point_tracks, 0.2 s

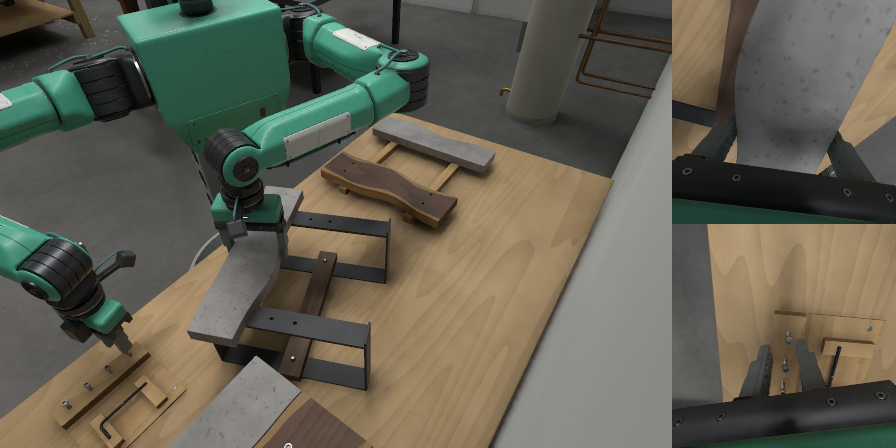R -398 216 751, 6 72 69, 92 22 -31, 26. L -145 49 770, 5 72 69, -99 -4 11, 88. Base. Camera 1471, -5 -72 -69
0: (84.5, 303.1, 0.668)
1: (106.6, 337.7, 0.758)
2: (125.9, 345.6, 0.744)
10: (244.3, 200.4, 0.687)
11: (229.0, 247.8, 0.776)
12: (285.5, 250.4, 0.764)
base: (0.000, 0.000, 0.000)

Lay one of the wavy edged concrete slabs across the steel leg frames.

0: (84.6, 302.6, 0.668)
1: (106.6, 337.4, 0.758)
2: (125.9, 345.2, 0.744)
10: (243.7, 198.4, 0.685)
11: (230.8, 246.6, 0.773)
12: (282.2, 249.0, 0.762)
